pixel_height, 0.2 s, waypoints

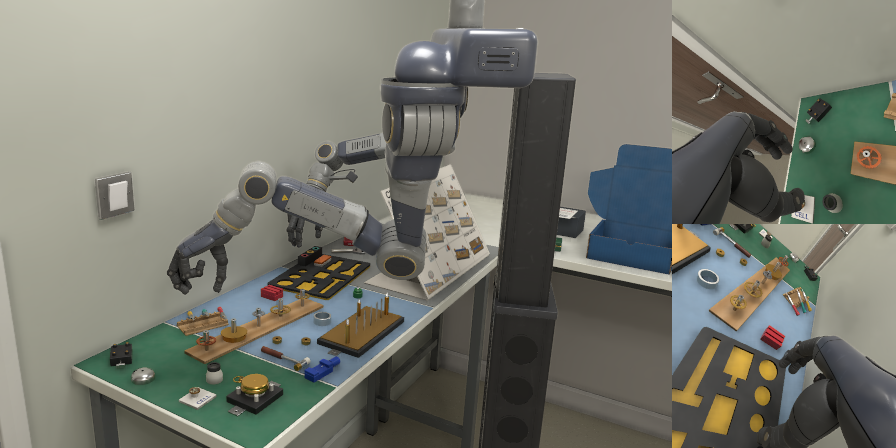R -70 548 1625, 0 100 0, -62 1 -79, 73, tips 15 3 125, 24 90 126, 7 91 126, -10 40 66, -22 39 59. L -250 472 1105, 0 100 0, 100 0 2, 43, tips 15 -18 124, 24 -75 125, 6 -76 125, -10 -41 65, -21 -39 59. Base. Camera 666, 0 30 95, 100 -2 0

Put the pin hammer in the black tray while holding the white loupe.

R306237118500501500501t500500500i500500500m500500500r500500499l500500500 L205305154500493500501t500501500i500498500m501500500r500500501l501500501 B500500500
